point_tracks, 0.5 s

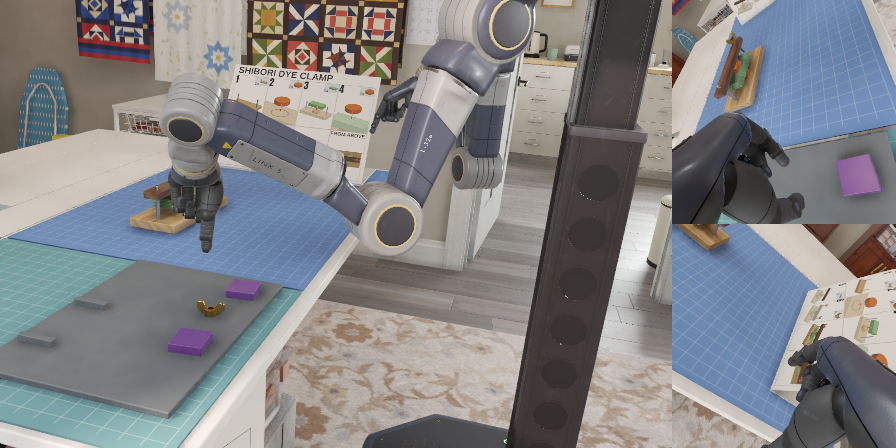R 145 -224 1514, -6 94 32, -96 -15 24, 72, tips 15 -12 123, 15 105 124, 6 43 75, -9 41 66, -21 39 60. L -192 20 935, -7 94 32, 15 33 -93, 18, tips 15 -24 124, 15 -71 126, 6 -43 74, -10 -41 66, -22 -39 59. Base. Camera 435, 6 -94 -32
0: (399.9, 80.1, 1.475)
1: (413.9, 132.7, 1.503)
2: (376.7, 128.5, 1.525)
3: (0.015, -0.012, 0.123)
4: (0.015, 0.105, 0.124)
5: (0.006, 0.043, 0.075)
6: (-0.009, 0.041, 0.066)
7: (-0.021, 0.039, 0.060)
10: (206.9, 157.6, 0.896)
11: (206.0, 240.7, 0.917)
12: (207.0, 231.8, 0.953)
13: (0.015, -0.024, 0.124)
14: (0.015, -0.071, 0.126)
15: (0.006, -0.043, 0.074)
16: (-0.010, -0.041, 0.066)
17: (-0.022, -0.039, 0.059)
base: (0.000, 0.000, 0.000)

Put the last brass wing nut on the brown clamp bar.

0: (400.0, 79.9, 1.474)
1: (414.0, 132.6, 1.502)
2: (376.7, 128.4, 1.524)
4: (0.015, 0.106, 0.124)
5: (0.006, 0.044, 0.075)
10: (208.6, 200.9, 0.833)
11: (207.5, 289.0, 0.855)
12: (210.2, 277.4, 0.890)
14: (0.015, -0.069, 0.125)
15: (0.006, -0.044, 0.075)
